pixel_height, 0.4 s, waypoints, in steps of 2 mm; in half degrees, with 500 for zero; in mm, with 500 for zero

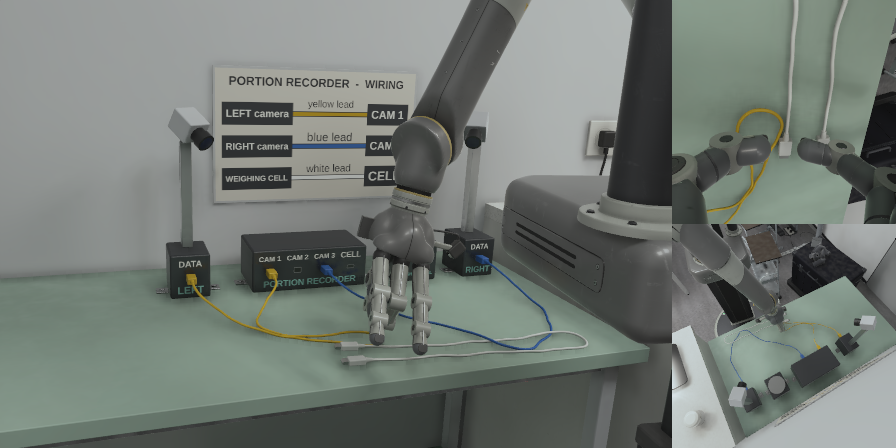R 77 386 913, -22 96 -14, 15 -11 -98, 23, tips 0 -24 158, 30 125 157, 0 22 160, -30 125 157. Camera 1225, 1 25 97, 100 -4 0

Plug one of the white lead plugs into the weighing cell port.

R382336407500500500501t500500500i500500500m500500500r500500500
